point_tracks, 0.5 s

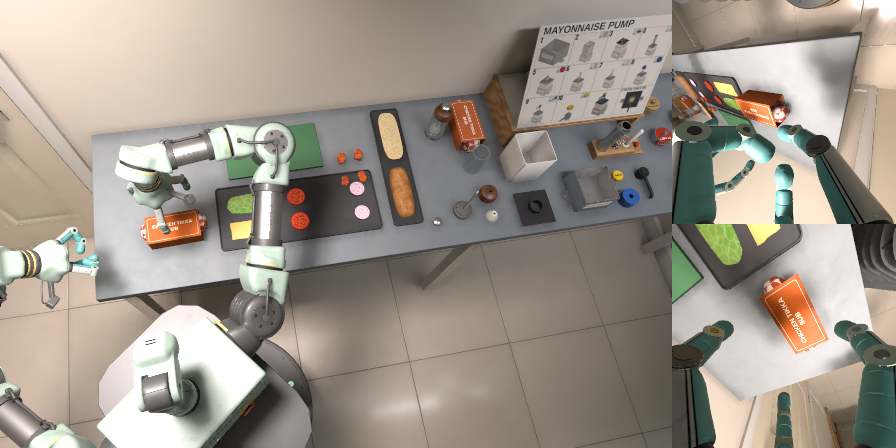R -429 -51 1275, -11 30 95, -74 61 -27, 124, tips 0 -70 147, 61 35 147, -61 35 147. L -583 80 1233, 43 -3 90, -71 61 36, 9, tips 0 0 147, 16 -10 108, -17 -9 108. Base. Camera 1374, 9 -35 -93
0: (150.7, 184.6, 1.162)
1: (185.8, 185.1, 1.295)
2: (137.4, 220.1, 1.256)
3: (0.000, -0.070, 0.147)
4: (0.061, 0.035, 0.147)
5: (-0.061, 0.035, 0.147)
10: (44.9, 261.2, 1.125)
11: (88.7, 260.0, 1.239)
12: (95.2, 252.8, 1.228)
13: (0.000, 0.000, 0.147)
14: (0.016, -0.010, 0.108)
15: (-0.017, -0.009, 0.108)
base: (0.000, 0.000, 0.000)

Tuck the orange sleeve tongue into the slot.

0: (147.9, 180.7, 1.141)
1: (184.0, 181.6, 1.275)
2: (134.7, 217.2, 1.235)
4: (0.061, 0.035, 0.146)
5: (-0.060, 0.035, 0.146)
10: (45.0, 261.0, 1.126)
11: (88.7, 260.0, 1.239)
12: (95.4, 252.6, 1.229)
15: (-0.016, -0.009, 0.109)
